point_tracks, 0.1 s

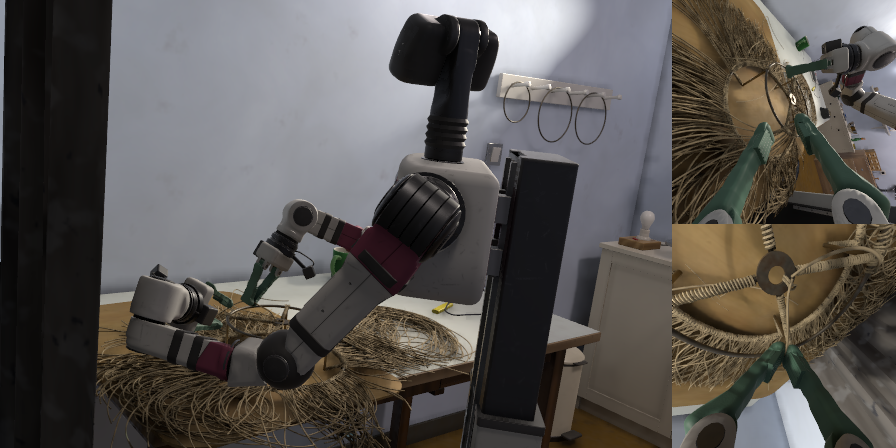R -184 160 1498, -51 86 -7, -35 -28 -89, 0. L -219 163 1298, 31 22 92, 45 -89 6, 28. Camera 1355, 11 -98 -19
0: (278.1, 249.8, 1.506)
1: (251.2, 298.9, 1.507)
2: (246.8, 297.1, 1.489)
10: (184.1, 303.4, 1.187)
11: (223.1, 299.4, 1.300)
12: (211.1, 322.6, 1.297)

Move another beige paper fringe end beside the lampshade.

0: (275.9, 248.4, 1.496)
1: (248.8, 298.1, 1.493)
2: (245.1, 296.5, 1.475)
